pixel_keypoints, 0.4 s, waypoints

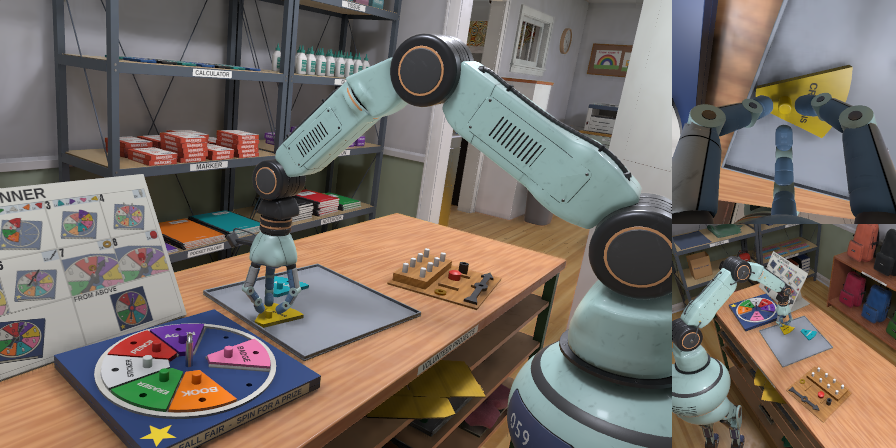R -130 157 1087, -10 96 27, 77 -10 63, 25, tips 0 -20 146, 18 10 146, -19 11 146. Base. Camera 502, 10 -96 -27

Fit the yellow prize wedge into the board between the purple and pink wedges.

R437539504424628506441622501t500504500i496498500m503498500 B500500500
